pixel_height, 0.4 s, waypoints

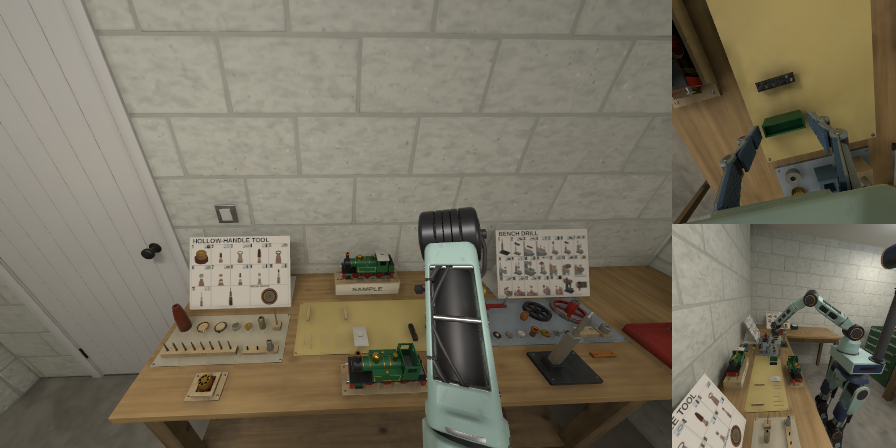R 356 714 535, 1 100 1, -3 -1 100, 81. Base. Camera 761, 0 48 88, 100 0 0

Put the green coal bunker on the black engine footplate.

R433327040499499500500 B500499500
